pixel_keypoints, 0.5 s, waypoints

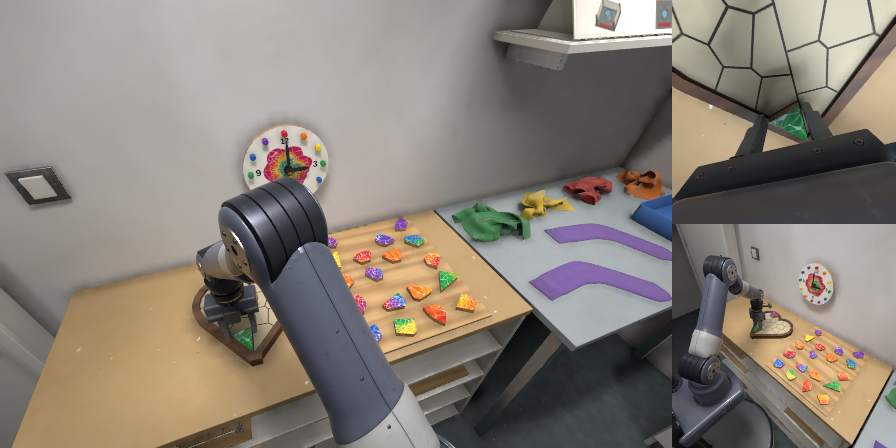R -233 260 741, 3 83 56, 96 -17 20, 52. Base. Camera 709, 0 -78 -63

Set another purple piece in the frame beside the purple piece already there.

R391592473387652475418641476 B500500500
